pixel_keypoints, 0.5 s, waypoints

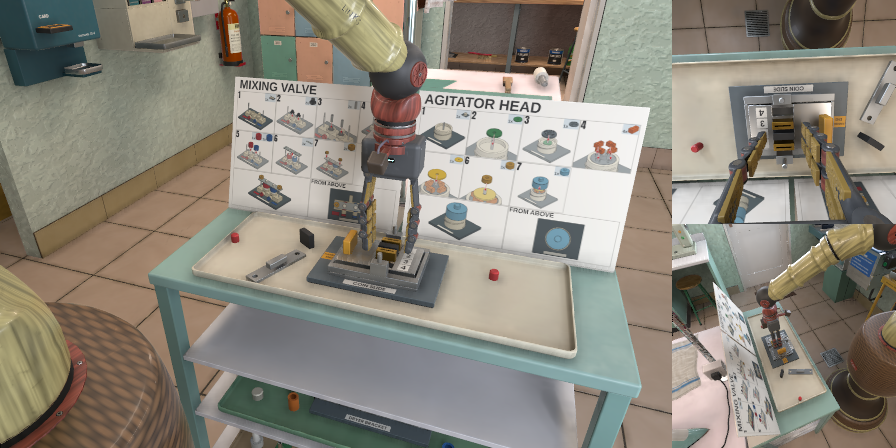R 90 23 840, 1 88 48, -94 -16 30, 56. Camera 494, -1 -88 -48

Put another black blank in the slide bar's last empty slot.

R523373505541481498503466512
